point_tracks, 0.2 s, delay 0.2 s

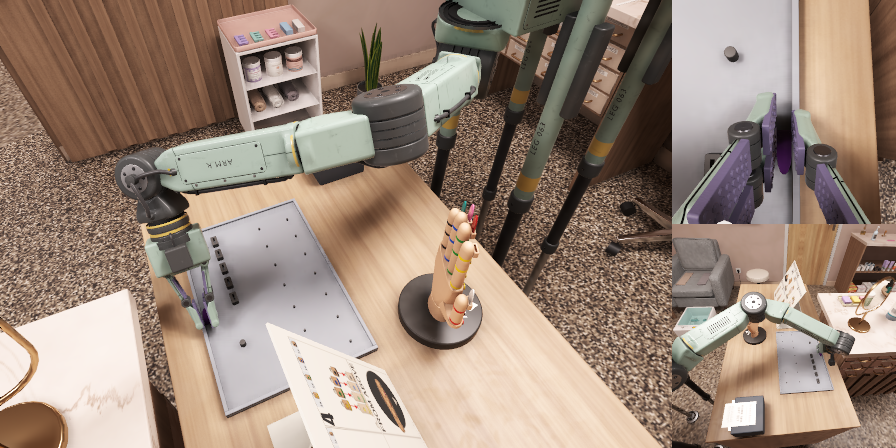R -217 151 717, 25 92 30, -91 33 -25, 11. Base. Camera 658, -3 -67 -74
0: (177.7, 248.7, 0.681)
1: (212.8, 310.8, 0.721)
2: (194.4, 317.9, 0.713)
base: (0.000, 0.000, 0.000)

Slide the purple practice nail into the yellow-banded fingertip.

0: (176.1, 247.6, 0.678)
1: (210.8, 310.5, 0.717)
2: (192.7, 317.4, 0.709)
